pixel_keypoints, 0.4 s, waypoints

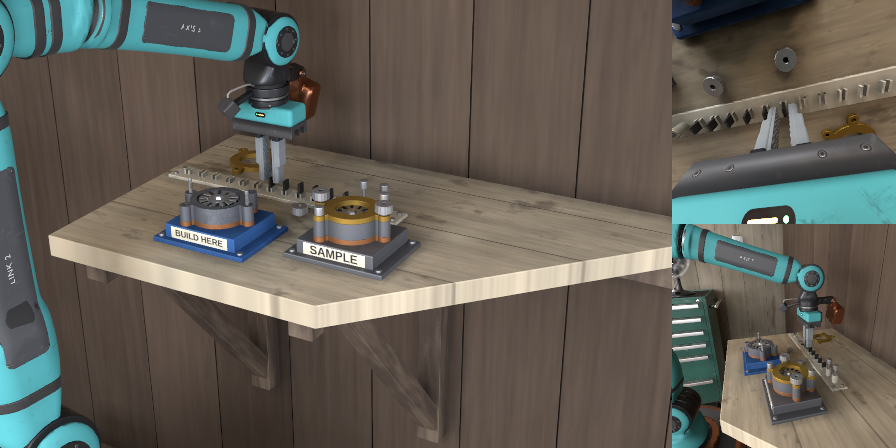R -103 -82 1802, 2 91 42, -87 -19 46, 15. Camera 712, -2 -91 -42

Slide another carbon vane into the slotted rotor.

R432318500440425502430422498
